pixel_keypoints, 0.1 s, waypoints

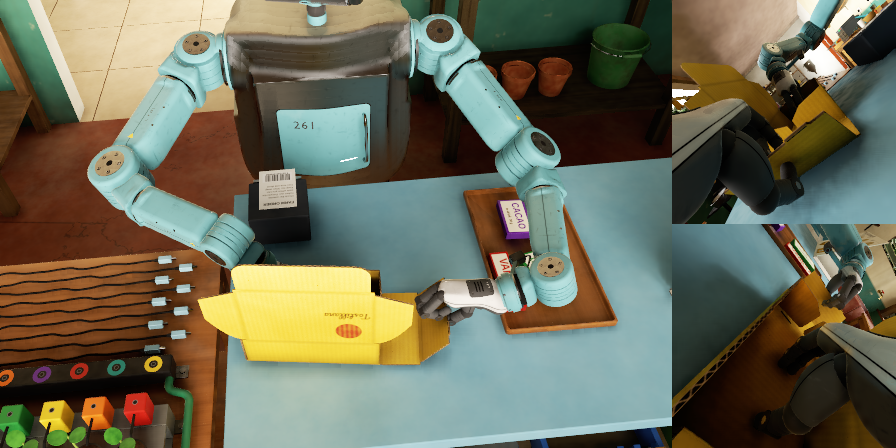R -59 171 1102, 5 78 62, 100 0 -8, 61, tips 15 8 124, 21 82 125, 4 84 125. L 161 167 1068, -52 62 59, 85 31 43, 4, tips 17 -32 106, 19 -56 106, 6 -45 73. Base. Camera 1796, -4 -68 -73

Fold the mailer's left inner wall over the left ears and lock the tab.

R462579515447649514487651516t502505501i501509500m500500500 L635585500594645499586641501t501488494i502510494m500501498 B500500501
